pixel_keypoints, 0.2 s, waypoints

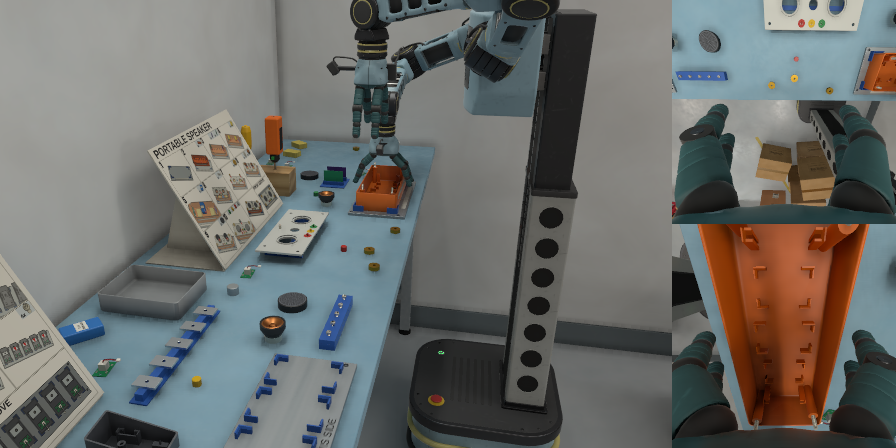R 135 -125 1704, 0 92 39, -98 -8 20, 112, tips 19 -76 125, 19 76 125, -19 76 125, -19 -77 125. L 72 -206 1229, 1 92 39, 22 -38 90, 112, tips 19 66 131, 19 -66 131, -19 -66 131, -19 66 131. Base. Camera 597, -1 -92 -39

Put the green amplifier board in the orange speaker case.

R543350495566413499519410491t500500500i500500500m500500500r500500500 L535262500539340500528362500 B500500500
